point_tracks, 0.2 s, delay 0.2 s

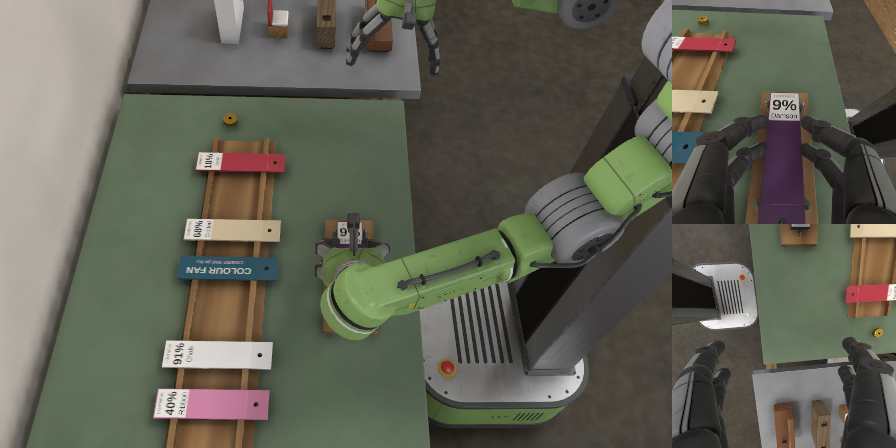R 100 -294 1053, -12 62 78, -99 -9 -8, 126, tips 18 -74 147, 18 74 147, -18 74 147, -18 -74 147. L 24 49 1000, -2 -19 98, 100 1 2, 34, tips 18 25 146, 18 -25 147, -18 -27 147, -18 27 147. Base. Camera 931, 3 -55 -84
0: (406.6, -6.4, 0.960)
1: (432.6, 60.9, 1.059)
2: (350.8, 51.2, 1.048)
3: (0.018, -0.074, 0.147)
4: (0.018, 0.074, 0.147)
5: (-0.018, 0.074, 0.147)
6: (-0.018, -0.074, 0.147)
10: (352.8, 272.1, 0.883)
11: (365.9, 252.5, 1.001)
12: (333.3, 252.2, 1.000)
13: (0.018, 0.025, 0.146)
14: (0.018, -0.025, 0.147)
15: (-0.018, -0.027, 0.147)
16: (-0.018, 0.027, 0.147)
base: (0.000, 0.000, 0.000)

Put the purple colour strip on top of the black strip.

0: (406.6, -6.3, 0.960)
1: (432.5, 61.0, 1.059)
2: (350.7, 51.2, 1.047)
10: (352.9, 272.2, 0.886)
11: (366.0, 252.7, 1.004)
12: (333.4, 252.4, 1.003)
14: (0.018, -0.025, 0.146)
15: (-0.018, -0.001, 0.138)
16: (-0.018, 0.001, 0.138)
